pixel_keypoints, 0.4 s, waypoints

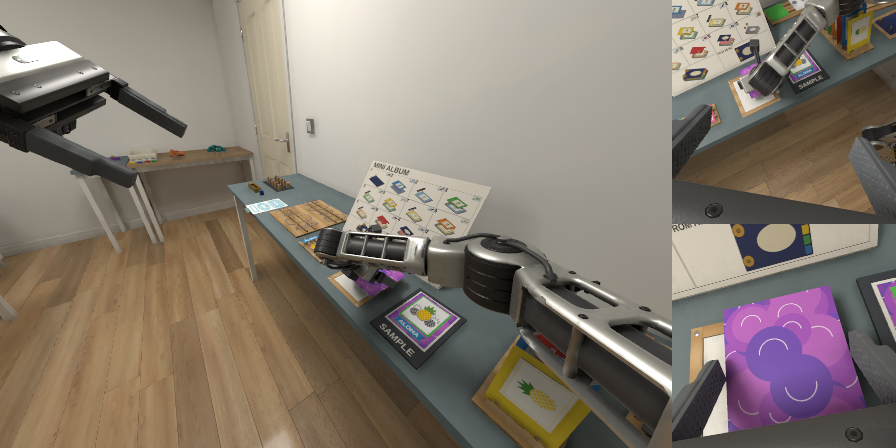R 111 132 617, 59 42 69, 58 37 -72, 99. L -224 -94 272, 76 44 48, 3 71 -70, 110. Base. Camera 1247, 0 -89 -46

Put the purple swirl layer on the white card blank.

R516550502526555498554587508 L173271499 B500500500
